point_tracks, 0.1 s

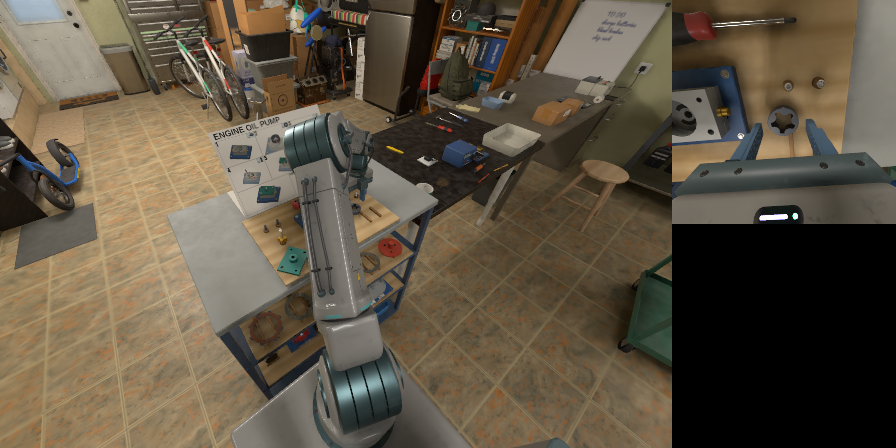R 66 -81 921, 1 71 70, 80 -42 42, 61. Base. Camera 643, 0 -71 -70
0: (355.3, 171.5, 0.836)
1: (344.6, 204.7, 0.904)
2: (362.3, 195.9, 0.938)
base: (0.000, 0.000, 0.000)

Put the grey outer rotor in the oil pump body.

0: (355.2, 172.0, 0.839)
1: (344.5, 205.1, 0.907)
2: (362.2, 196.3, 0.941)
